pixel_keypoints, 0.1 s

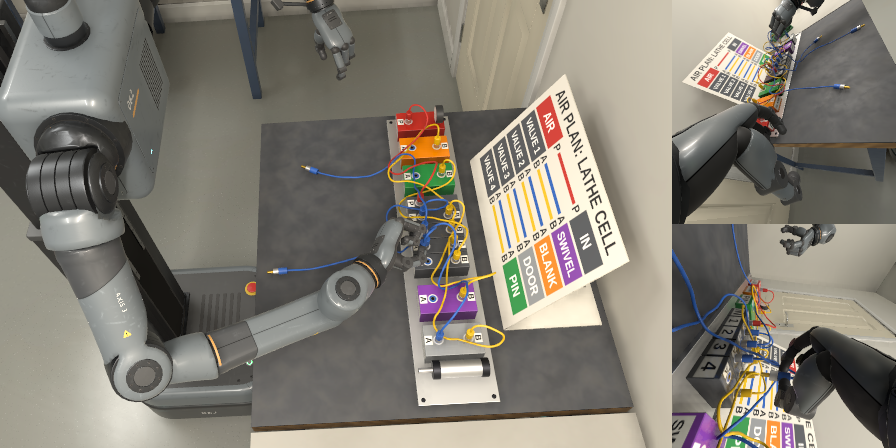R 171 35 1164, 90 6 44, -5 -97 22, 2, tips 16 31 108, 25 54 110, 6 45 63, -14 43 56. L -6 -374 1442, 5 53 85, -59 -67 45, 39, tips 17 -8 116, 27 -85 117, 6 -44 75, -13 -40 66. Base. Camera 1137, -5 -54 -84

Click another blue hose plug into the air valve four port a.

R540526513593537513593524511t503511495i499489492m500500500r500500499 L494202500488252501505275499t500501500i500500500m500500500r500500499 B500500500
